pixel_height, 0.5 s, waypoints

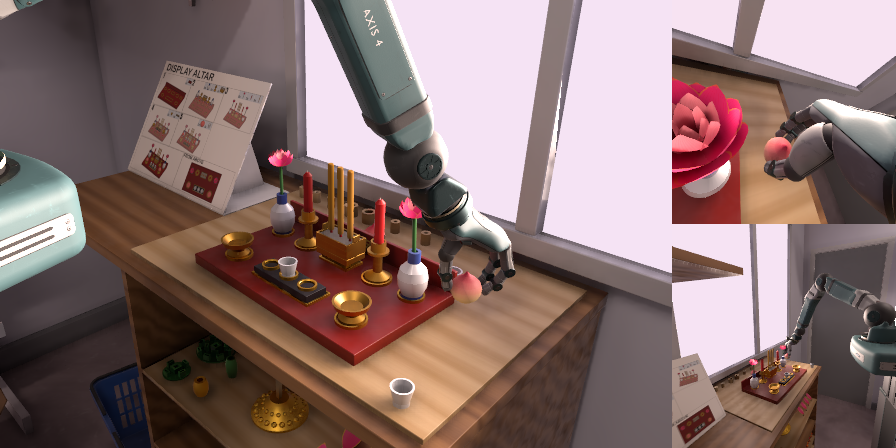R 191 422 716, -8 98 17, 99 6 10, 38, tips 15 19 125, 24 71 126, 7 72 125. Base. Camera 509, 0 42 91, 100 -1 0

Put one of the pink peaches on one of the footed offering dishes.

R387278104500495501485t500509499i499496499m500496499 B500500500
